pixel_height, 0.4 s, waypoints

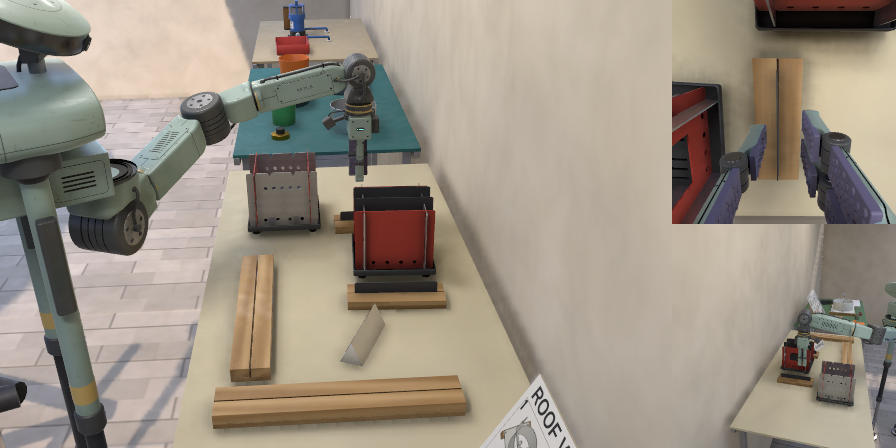R 43 658 1609, 0 100 0, -6 0 100, 30. Base. Camera 805, -1 45 90, 100 2 0

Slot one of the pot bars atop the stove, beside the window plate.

R373196081501500499500
